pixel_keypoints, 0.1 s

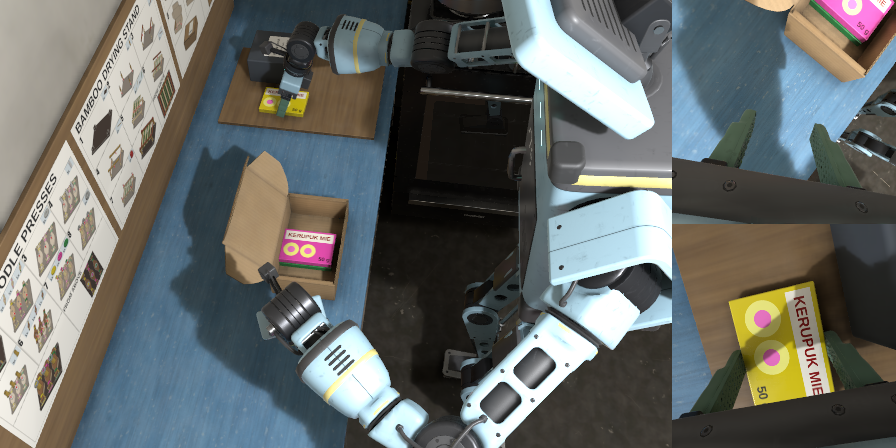R -131 -319 1691, -28 49 83, 18 -82 54, 79. L -82 183 1219, -6 23 97, 96 -26 12, 56. Base. Camera 2048, -1 -56 -83

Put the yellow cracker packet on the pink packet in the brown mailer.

R458257487443325489452286487 L455637500 B500500500
